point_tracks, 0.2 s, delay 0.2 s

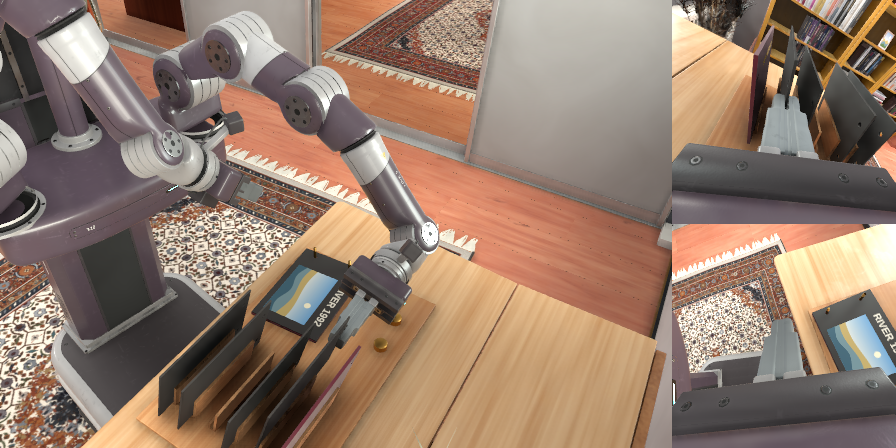R -140 -54 951, 47 20 86, 74 44 -51, 0. L 6 157 801, -55 61 -57, -81 -55 20, 2. Base. Camera 741, 1 -76 -65
0: (203.6, 170.7, 0.848)
1: (247.4, 188.3, 0.956)
2: (255.3, 193.2, 0.946)
10: (381.9, 277.9, 0.869)
11: (332.7, 329.7, 0.803)
12: (345.6, 339.0, 0.799)
base: (0.000, 0.000, 0.000)

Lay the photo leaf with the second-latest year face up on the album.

0: (203.7, 170.6, 0.848)
1: (247.4, 188.2, 0.956)
2: (255.4, 193.2, 0.946)
10: (411.6, 237.3, 0.911)
11: (367.6, 283.5, 0.845)
12: (378.6, 291.2, 0.841)
